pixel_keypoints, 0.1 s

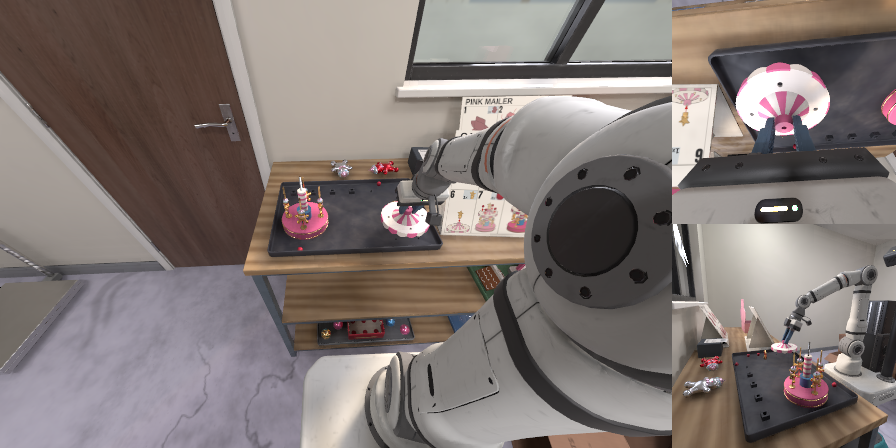R 204 -41 631, -2 34 94, -100 4 -4, 25. Base. Camera 518, 0 -71 -71

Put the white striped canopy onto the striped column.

R572421453563458461552459462 B500500500
